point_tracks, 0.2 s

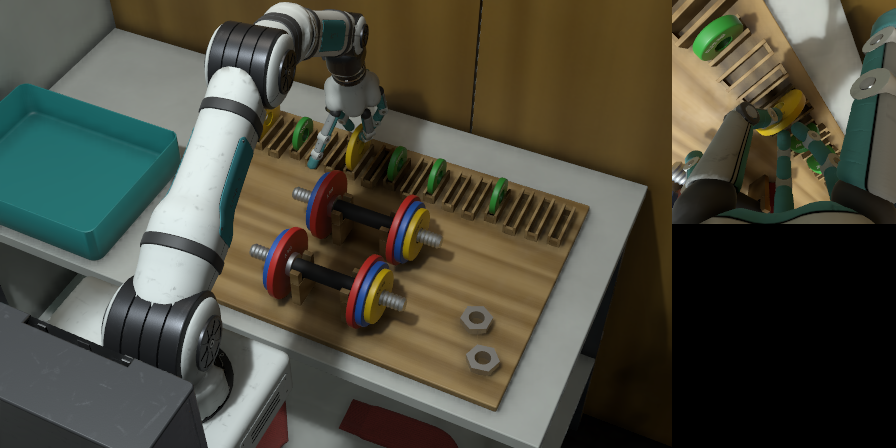R 42 -178 1873, 12 54 83, 89 31 -33, 19, tips 0 -17 147, 113 -37 129, 10 14 147, -10 14 147, -113 -37 129. Base. Camera 1354, -3 -69 -73
0: (350.3, 84.3, 1.773)
1: (348.1, 123.7, 1.879)
2: (367.1, 129.5, 1.866)
3: (0.000, -0.017, 0.147)
4: (0.113, -0.037, 0.129)
5: (0.010, 0.014, 0.147)
6: (-0.010, 0.014, 0.147)
7: (-0.113, -0.037, 0.129)
base: (0.000, 0.000, 0.000)

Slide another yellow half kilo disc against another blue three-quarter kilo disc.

0: (350.5, 87.9, 1.779)
1: (350.7, 127.5, 1.884)
2: (365.0, 131.9, 1.875)
3: (0.000, -0.012, 0.147)
5: (0.007, 0.010, 0.147)
6: (-0.007, 0.009, 0.147)
